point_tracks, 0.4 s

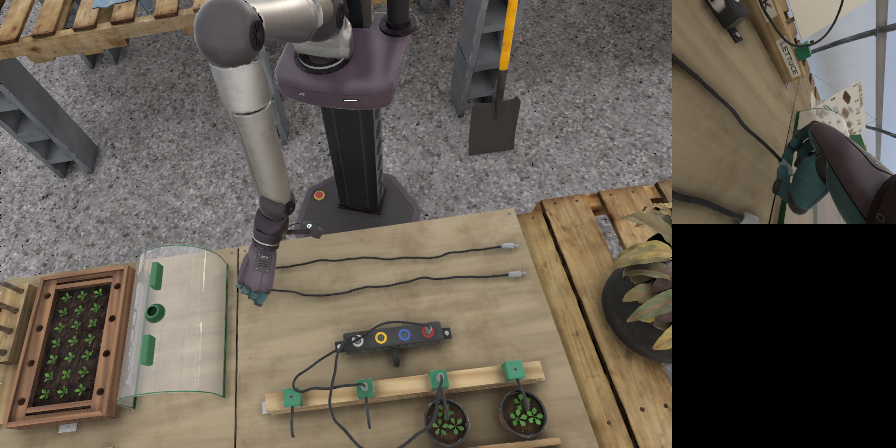R -185 155 999, -37 50 79, -1 84 -54, 1, tips 18 34 106, 18 56 108, 7 44 65, -10 41 58, -22 40 53. Base. Camera 958, -11 -48 -87
0: (267.7, 268.4, 0.904)
1: (255.4, 285.8, 1.004)
2: (254.4, 294.1, 0.993)
3: (0.018, 0.034, 0.106)
4: (0.018, 0.056, 0.108)
5: (0.007, 0.044, 0.065)
6: (-0.010, 0.041, 0.058)
7: (-0.022, 0.040, 0.053)
base: (0.000, 0.000, 0.000)

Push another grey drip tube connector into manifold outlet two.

0: (267.7, 255.7, 0.853)
1: (267.1, 282.7, 0.951)
2: (264.2, 290.3, 0.938)
3: (0.018, 0.043, 0.102)
4: (0.020, 0.048, 0.104)
5: (0.007, 0.045, 0.063)
6: (-0.010, 0.042, 0.057)
7: (-0.021, 0.041, 0.051)
